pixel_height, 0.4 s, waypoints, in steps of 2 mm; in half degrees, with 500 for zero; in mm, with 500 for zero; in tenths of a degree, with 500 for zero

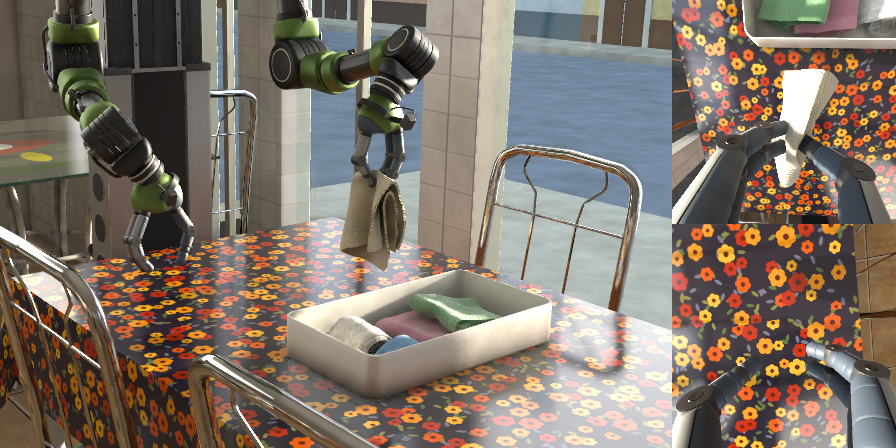R -291 514 1631, 10 98 -14, -82 0 -57, 48, tips 0 -33 145, 12 32 146, -12 32 147. L 87 389 1755, 3 100 2, -83 3 -56, 3, tips 0 18 144, 12 -3 146, -12 -2 145. Base. Camera 1391, 0 26 97, 100 -2 0

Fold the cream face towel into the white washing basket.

R162260439500499500499t500499500i500500500 L418174505504500495497t500475487i500519489m500519489 B500500500
